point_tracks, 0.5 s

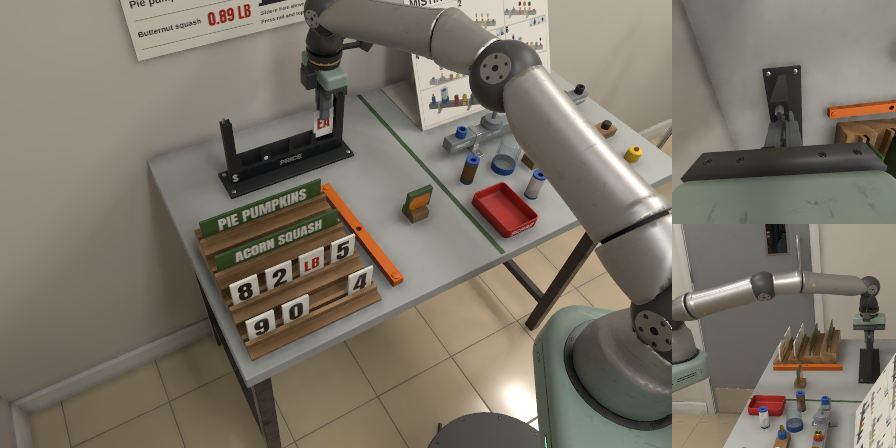R -28 -238 1084, -4 63 77, 48 69 -54, 4. Camera 807, 4 -63 -77
0: (323.1, 61.3, 0.991)
1: (319.4, 107.8, 1.090)
2: (324.7, 114.2, 1.077)

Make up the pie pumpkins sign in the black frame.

0: (323.0, 66.8, 1.001)
1: (319.8, 112.9, 1.099)
2: (324.1, 118.3, 1.088)
